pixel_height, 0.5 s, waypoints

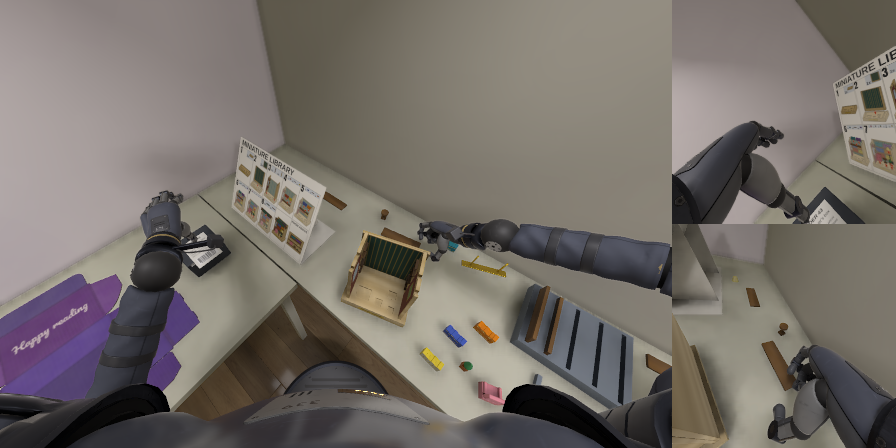R 270 591 368, -32 94 -9, -19 3 98, 30, tips 16 16 107, 16 78 108, 6 43 74, -10 41 66, -22 39 60. L -397 455 375, -27 77 58, 32 64 -69, 96, tips 15 12 123, 21 -106 124, 4 -106 125, -13 -107 122, -28 -104 102. Base. Head 0 52. Camera 670, 0 79 62, 100 0 0

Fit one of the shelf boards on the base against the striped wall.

R411236050505568512499t500500500i500500500m500500500r500500499l500499499 L184217215 B500500500
